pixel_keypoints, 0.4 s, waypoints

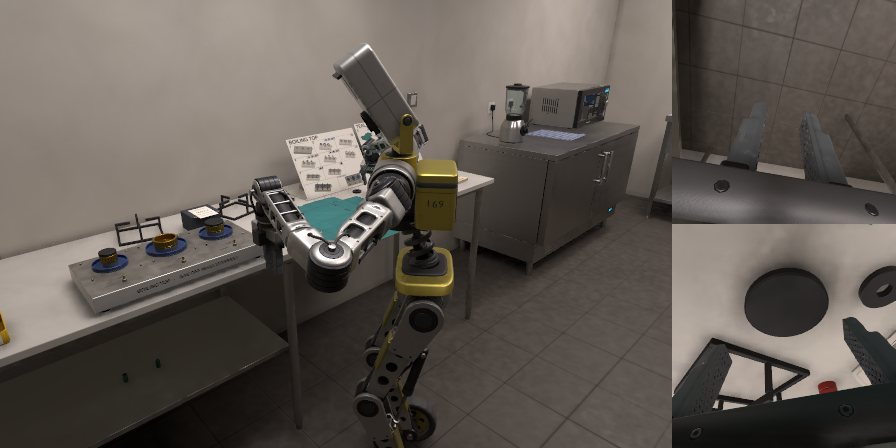R 190 -193 2183, 18 70 69, -92 -12 37, 98. L -158 111 1178, 3 93 37, 64 27 -72, 30. Base. Camera 702, -3 -93 -37

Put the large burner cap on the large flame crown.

R536420506550449512525447503 B500500500
